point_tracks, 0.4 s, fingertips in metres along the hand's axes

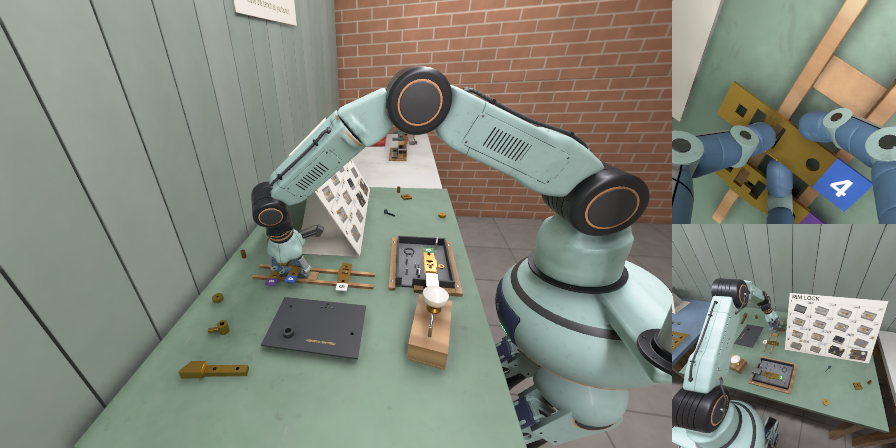R -112 119 826, 12 64 76, -16 77 -62, 22, tips 0 -15 144, 21 8 146, -19 7 145. Base. Camera 524, -6 -87 -49
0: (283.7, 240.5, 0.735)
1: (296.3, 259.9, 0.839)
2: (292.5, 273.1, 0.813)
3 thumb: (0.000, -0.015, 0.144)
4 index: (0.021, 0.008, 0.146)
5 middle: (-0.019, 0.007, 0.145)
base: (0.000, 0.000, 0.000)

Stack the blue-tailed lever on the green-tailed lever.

0: (282.6, 234.1, 0.726)
1: (294.9, 256.8, 0.825)
2: (292.4, 265.3, 0.808)
3 thumb: (0.000, -0.015, 0.143)
4 index: (0.011, 0.006, 0.142)
5 middle: (-0.009, 0.005, 0.142)
